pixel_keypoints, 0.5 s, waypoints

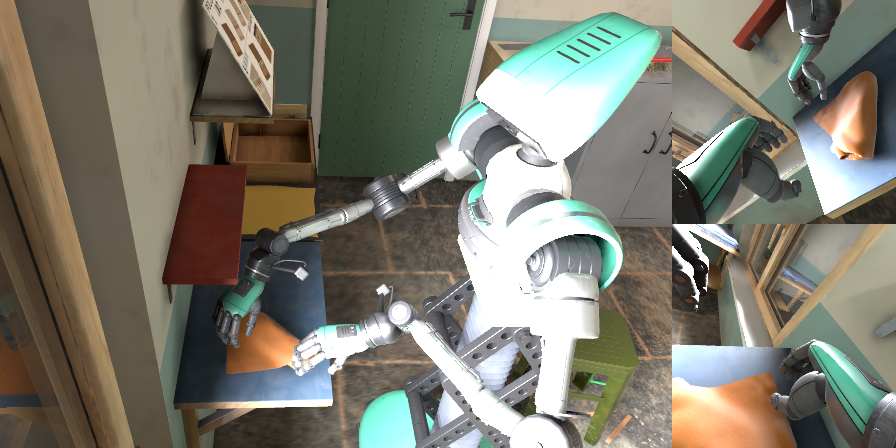R -210 250 1263, -11 87 48, -55 34 -76, 29, tips 15 25 125, 21 69 126, 4 69 125, -13 70 122, -27 71 109. L -41 291 1180, -41 78 48, 91 30 29, 59, tips 15 -10 124, 21 -84 125, 4 -84 125, -13 -84 122, -27 -87 110. Base. Camera 1063, 7 -78 -62

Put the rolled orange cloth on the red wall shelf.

R412568541421621544405642540t501494500i500506500m500506500r500506500l500507500 L489633528492690539454692529t501506500i500494500m500494500r500494500l500495499 B500500500
